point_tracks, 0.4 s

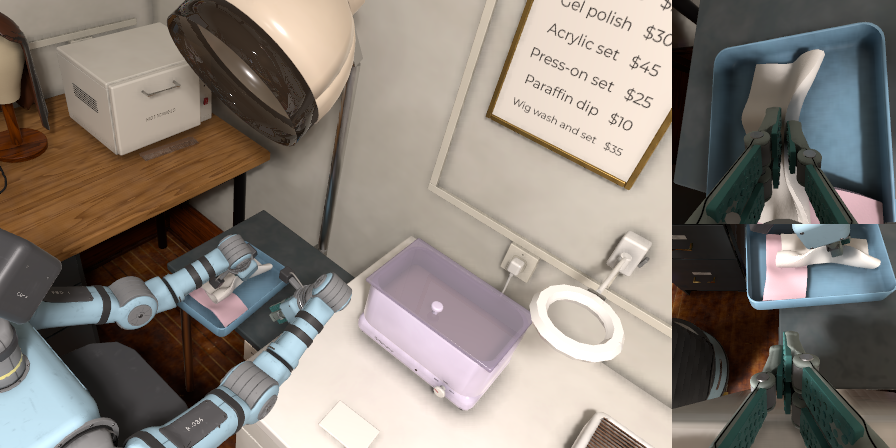R -132 204 1265, -54 31 78, 66 -43 62, 0. L -242 122 1469, -7 26 96, 72 68 -13, 4. Camera 1780, 14 -74 -66
0: (302.8, 303.0, 1.171)
1: (273.2, 316.1, 1.259)
2: (279.6, 311.4, 1.271)
10: (238.0, 260.6, 1.354)
11: (245.5, 273.0, 1.468)
12: (239.0, 266.6, 1.471)

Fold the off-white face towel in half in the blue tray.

0: (302.8, 303.1, 1.171)
1: (273.2, 316.1, 1.258)
2: (279.6, 311.4, 1.271)
10: (248.0, 277.9, 1.349)
11: (252.3, 286.3, 1.465)
12: (247.1, 280.6, 1.467)
